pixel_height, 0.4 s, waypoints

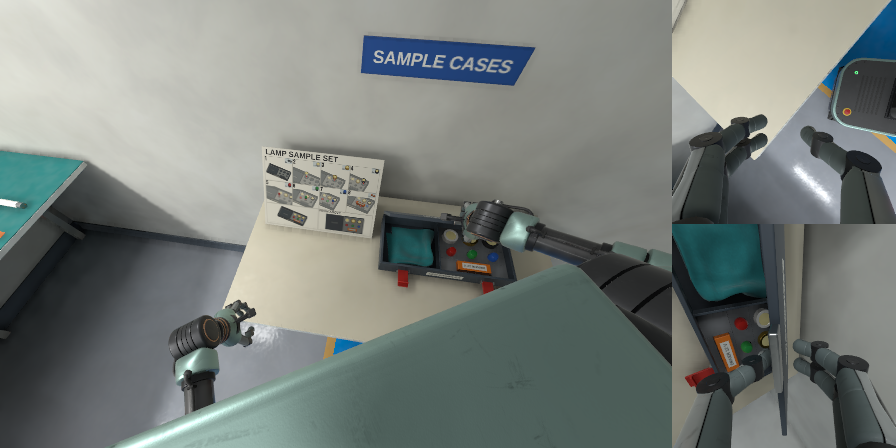R 378 643 422, 27 80 53, 11 -57 81, 21, tips 0 -20 146, 12 18 146, -12 18 147. L -255 785 176, 10 93 35, 45 27 -85, 36, tips 0 27 145, 12 -26 147, -12 -26 147. Base. Head -20 57. Camera 887, 0 84 54, 100 0 0

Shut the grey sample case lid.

R459250179517501498499t500502499i500500500m500500500 L246320102501500500501t500500500i500500500m500500500 B500500500
